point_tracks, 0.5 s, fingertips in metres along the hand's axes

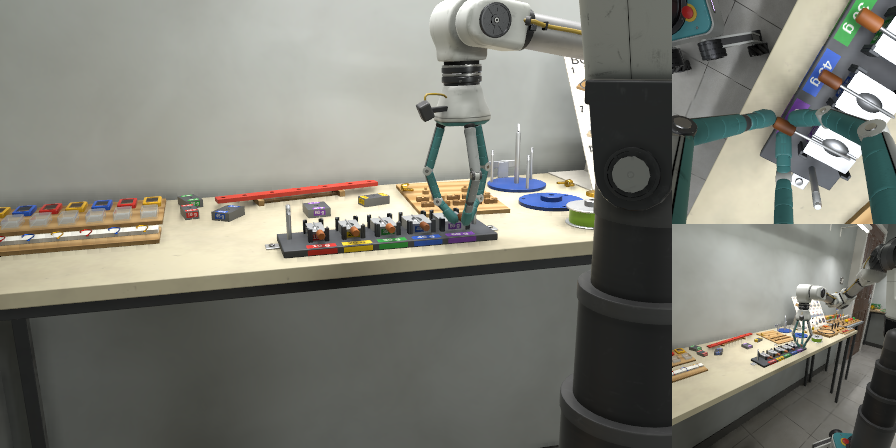R 198 -13 1126, 4 97 23, -17 -22 96, 12, tips 0 -15 199, 10 5 200, -10 5 201. Base. Camera 342, -3 -96 -27
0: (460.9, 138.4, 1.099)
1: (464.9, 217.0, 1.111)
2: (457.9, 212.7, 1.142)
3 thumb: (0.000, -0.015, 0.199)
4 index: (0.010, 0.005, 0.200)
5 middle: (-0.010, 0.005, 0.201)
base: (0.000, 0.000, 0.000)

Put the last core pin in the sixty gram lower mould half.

0: (456.8, 138.9, 1.116)
1: (459.3, 215.5, 1.134)
2: (455.1, 213.0, 1.153)
4 index: (0.001, 0.003, 0.198)
5 middle: (-0.001, 0.004, 0.198)
